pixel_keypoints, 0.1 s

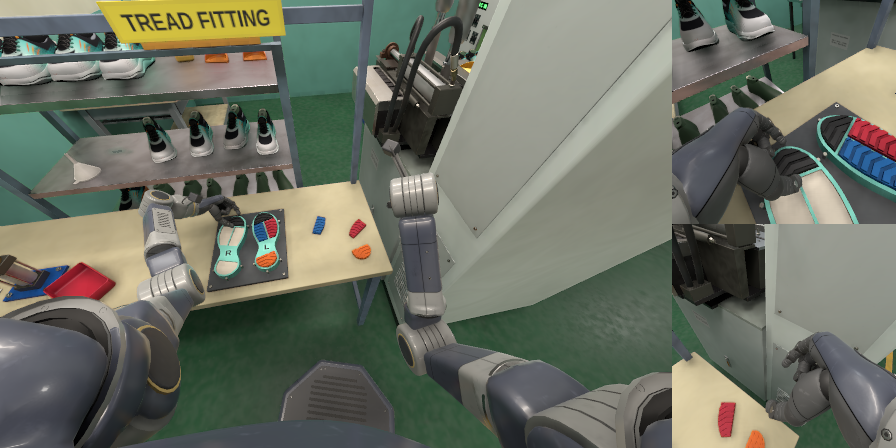R 173 -62 593, -23 18 96, 89 -35 28, 32, tips 15 14 124, 15 80 126, 6 43 74, -10 40 66, -22 39 59. L -372 -22 818, 48 58 66, -12 78 -61, 29, tips 15 -16 125, 15 -77 125, 7 -43 74, -10 -40 66, -22 -39 59. Base. Camera 1505, 0 -61 -79

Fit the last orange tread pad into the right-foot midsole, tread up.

R592440500555470498573458502t500500500i500500500m500500500r500500500l500500500 L368452483394491489399479481t499500500i500500500m500500500r500500500l500500500 B500500500
